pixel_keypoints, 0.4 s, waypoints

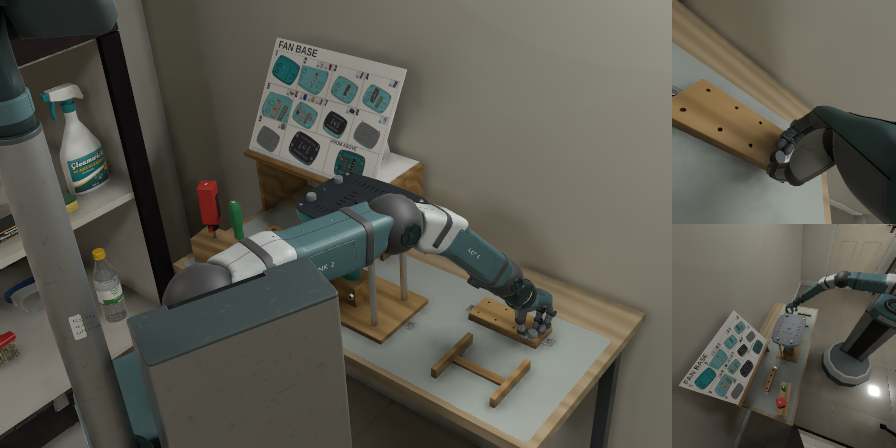R 418 226 1733, 8 84 54, 80 -38 47, 24, tips 15 27 124, 21 66 125, 4 66 125. Base. Camera 1194, -7 -84 -54

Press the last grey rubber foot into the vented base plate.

R696590500688661502698652499t500504500i500494500m500494500 B500500500
